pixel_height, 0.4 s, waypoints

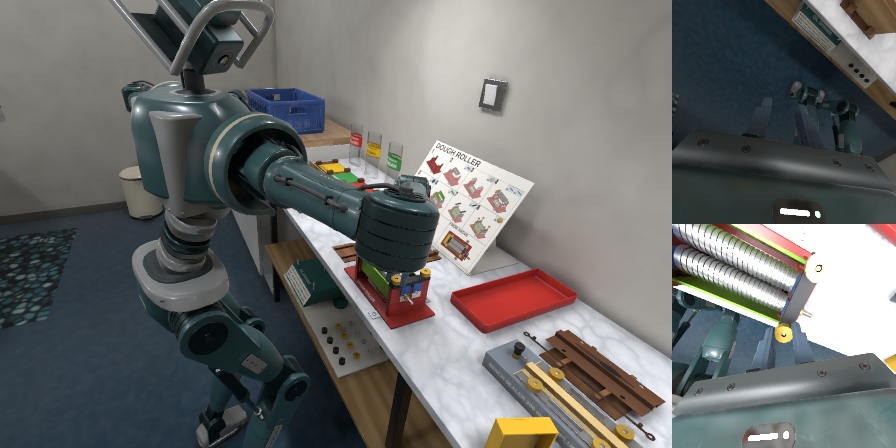R 156 481 646, -2 100 -1, 88 1 -47, 22. L -314 422 1195, 0 100 0, 73 0 -69, 34. Base. Camera 597, 2 48 88, 100 -4 0

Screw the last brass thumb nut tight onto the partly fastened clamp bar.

R396277116499603499478 L239162175 B500500500
